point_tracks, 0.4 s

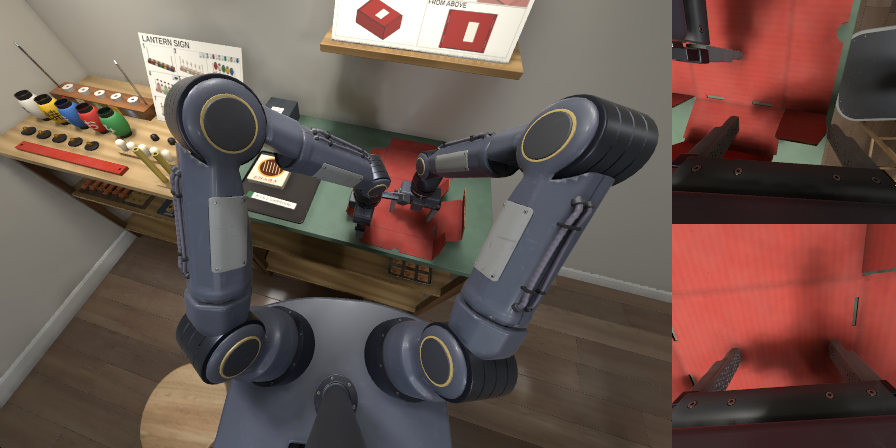R 243 -37 780, 0 49 87, 96 25 -14, 109. L 85 -22 716, 5 36 93, -27 90 -33, 110. Base. Head 5 60. Camera 672, 0 -50 -87
0: (420.5, 189.0, 0.676)
1: (389.5, 207.0, 0.790)
2: (429.2, 216.5, 0.771)
10: (366.3, 197.2, 0.604)
11: (358.1, 235.5, 0.695)
12: (368.2, 196.9, 0.738)
base: (0.000, 0.000, 0.000)
head: (0.086, 1.046)

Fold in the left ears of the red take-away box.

0: (419.8, 190.6, 0.683)
1: (389.1, 208.3, 0.796)
2: (428.6, 217.8, 0.778)
10: (370.4, 180.7, 0.599)
11: (361.6, 221.5, 0.689)
12: (371.6, 183.4, 0.732)
